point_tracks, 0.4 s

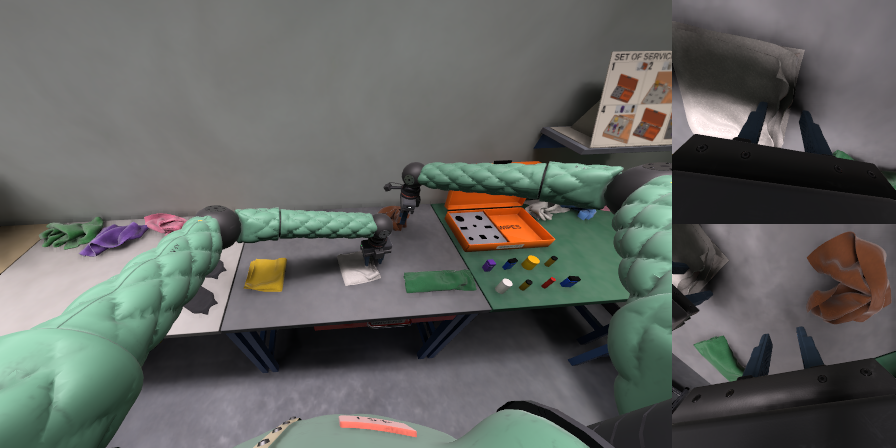R 277 -25 936, 0 71 70, 17 -69 70, 35. L 153 155 921, 1 71 70, 98 -13 13, 46. Base. Head -5 44. Camera 1581, 0 -71 -70
0: (408.0, 194.0, 0.852)
1: (401.6, 221.6, 0.917)
2: (401.2, 212.7, 0.955)
10: (375.9, 241.6, 0.837)
11: (380.0, 259.5, 0.925)
12: (364.5, 262.0, 0.917)
base: (0.000, 0.000, 0.000)
head: (-0.087, 0.767)

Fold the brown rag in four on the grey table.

0: (407.9, 194.0, 0.851)
1: (401.5, 221.6, 0.916)
2: (401.1, 212.7, 0.955)
10: (384.6, 240.5, 0.841)
11: (387.9, 258.4, 0.929)
12: (372.6, 260.9, 0.921)
